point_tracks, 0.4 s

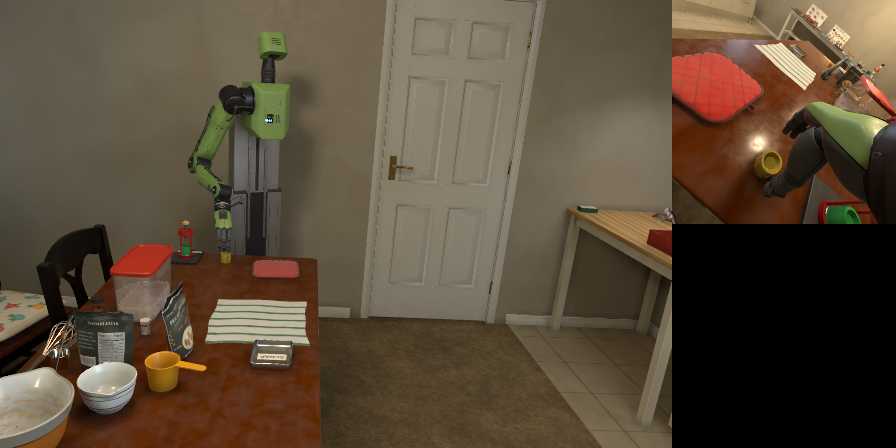R -448 84 2130, -7 96 28, 23 29 -93, 81, tips 15 -2 125, 21 94 126, 4 95 125, -13 95 122. Base. Camera 773, 6 -96 -28
0: (225.6, 215.3, 2.096)
1: (225.0, 239.6, 2.177)
2: (225.8, 247.7, 2.083)
3: (0.015, -0.002, 0.125)
4: (0.021, 0.094, 0.126)
5: (0.004, 0.095, 0.125)
6: (-0.013, 0.095, 0.122)
base: (0.000, 0.000, 0.000)

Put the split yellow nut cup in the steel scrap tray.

0: (225.7, 222.7, 2.106)
1: (225.1, 247.7, 2.175)
2: (226.0, 253.9, 2.105)
3: (0.015, 0.012, 0.125)
4: (0.021, 0.081, 0.126)
5: (0.004, 0.084, 0.125)
6: (-0.013, 0.085, 0.122)
